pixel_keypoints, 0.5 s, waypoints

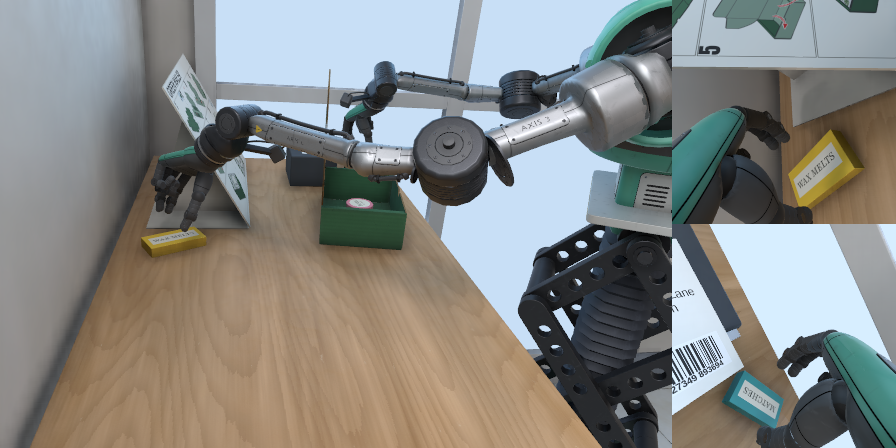R 62 -198 1420, 11 85 51, -57 -37 73, 63, tips 15 8 125, 24 86 126, 7 85 125, -10 41 66, -21 39 60. L -279 -17 950, -40 91 12, 61 37 -70, 71, tips 15 -4 124, 24 -90 126, 6 -90 125, -10 -40 66, -21 -39 60. Base. Camera 454, 8 -91 -41

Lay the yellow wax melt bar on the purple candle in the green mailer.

R519318500533392498512378502t500500500i500500500m500500500r500500500l500500500 L366429522353537521330505524t500502500i500499500m500499500r500500500l500500500 B500500500
